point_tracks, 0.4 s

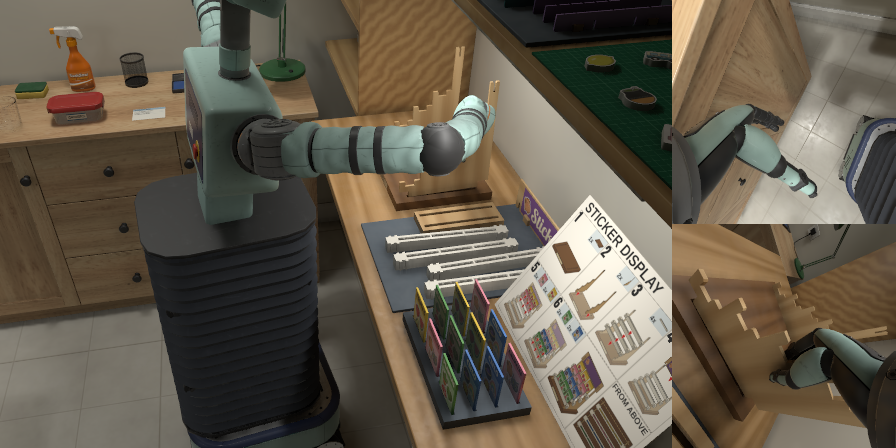R 304 -164 1596, 32 65 69, -38 -58 72, 2, tips 13 32 105, 18 49 106, 4 46 106. L -315 -188 2013, -6 100 6, -10 5 -99, 81, tips 13 10 103, 18 -89 104, 3 -90 105. Base. Camera 1844, -1 -79 -62
0: (450.1, 117.9, 1.513)
1: (462.4, 157.8, 1.588)
2: (457.6, 153.2, 1.604)
3: (0.013, 0.032, 0.105)
4: (0.018, 0.049, 0.106)
5: (0.004, 0.046, 0.106)
10: (234.4, 122.4, 2.006)
11: (228.2, 161.0, 1.963)
12: (236.5, 162.4, 2.063)
13: (0.013, 0.010, 0.103)
14: (0.018, -0.089, 0.104)
15: (0.003, -0.090, 0.105)
base: (0.000, 0.000, 0.000)

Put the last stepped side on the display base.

0: (451.7, 121.8, 1.520)
1: (462.1, 161.7, 1.596)
2: (457.9, 157.5, 1.610)
3: (0.014, 0.038, 0.103)
4: (0.018, 0.046, 0.105)
5: (0.004, 0.043, 0.104)
10: (234.3, 122.4, 2.006)
11: (228.1, 161.0, 1.963)
12: (236.4, 162.4, 2.063)
